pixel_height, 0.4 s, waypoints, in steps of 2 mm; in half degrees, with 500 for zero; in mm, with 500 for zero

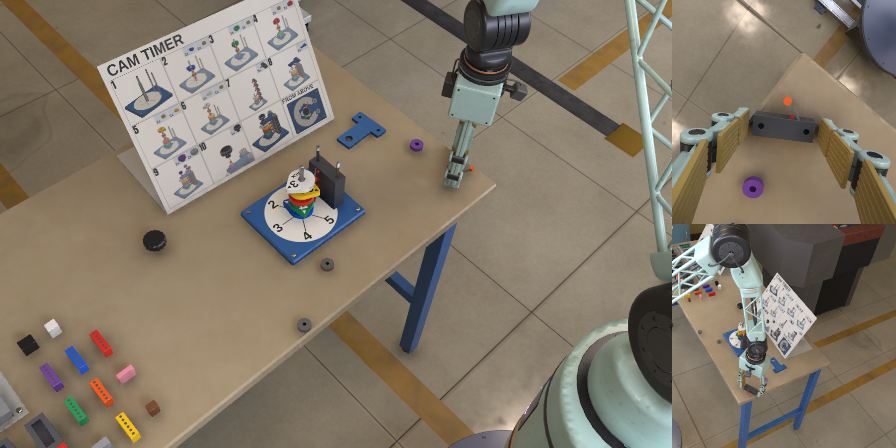R 298 1032 934, 0 100 0, -29 0 -96, 88. Camera 1860, 4 80 59, 100 -5 0

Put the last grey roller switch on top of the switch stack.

R456160414500500500475
